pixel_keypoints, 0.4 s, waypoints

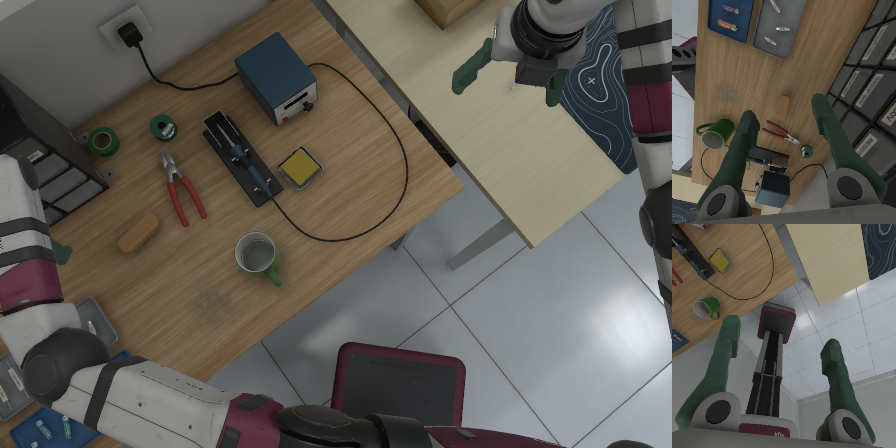R 209 -169 653, 0 23 97, 99 14 -3, 100. L -458 33 817, -6 33 94, -95 -31 5, 67. Camera 1089, 0 -23 -97

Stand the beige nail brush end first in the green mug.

R706208501620283501717302501 L241361529234415510269459504
